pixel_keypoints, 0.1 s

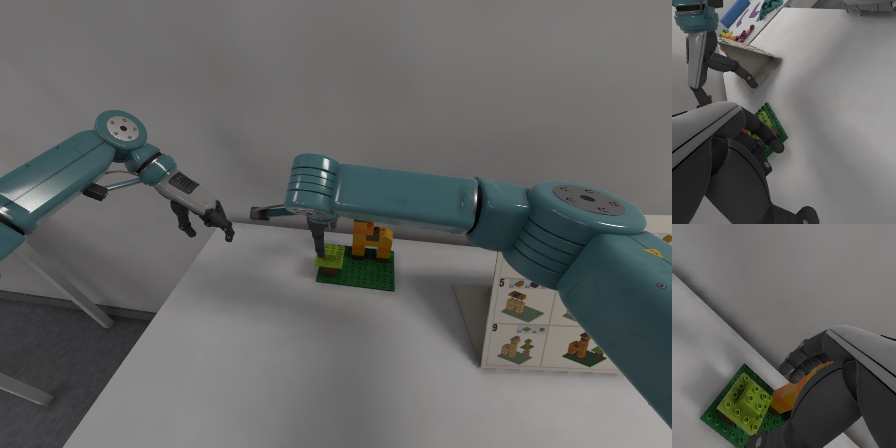R -23 25 550, 3 73 68, 14 -68 72, 69, tips 15 5 124, 21 89 125, 4 89 125. L -258 24 548, 0 74 67, -98 -11 13, 44, tips 15 -7 120, 15 -88 121, 6 -43 74. Base. Head 2 42. Camera 547, 0 -74 -67

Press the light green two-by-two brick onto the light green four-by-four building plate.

R479435382479545388488491410t500499500i500500500m500501500 L352443500361513499387518501t500500500m500500500 B500500500 E500500
